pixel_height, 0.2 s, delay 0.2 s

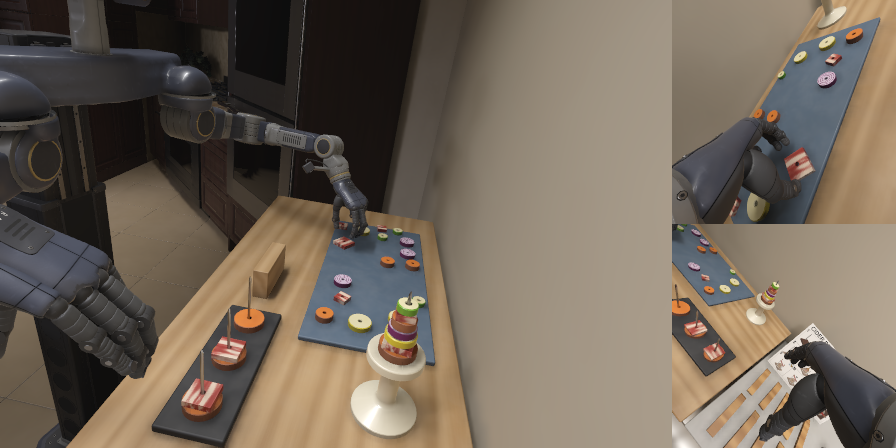R -199 268 269, 0 100 1, 98 0 18, 96, tips 15 -12 123, 21 106 124, 4 106 125, -13 107 122, -28 104 102. L 87 481 1019, 0 100 0, -72 0 69, 53, tips 15 -13 125, 24 -81 126, 6 -81 126, -10 -40 66, -22 -39 59. Base. Camera 542, 5 42 91, 99 -12 0

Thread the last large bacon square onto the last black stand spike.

R070345273 L344236035500499500490t500495500i499505500m500505500r500499499l500500500 B500500500
